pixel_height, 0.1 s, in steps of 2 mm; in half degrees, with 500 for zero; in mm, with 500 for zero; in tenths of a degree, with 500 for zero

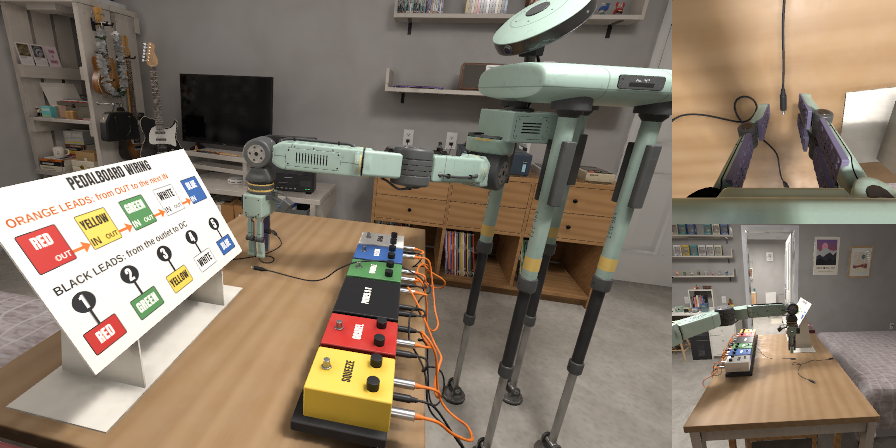R -176 385 896, -2 100 0, -33 0 -94, 35. Base. Camera 1216, 2 33 94, 100 -5 0

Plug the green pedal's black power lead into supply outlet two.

R260248413500500500489 B500500500
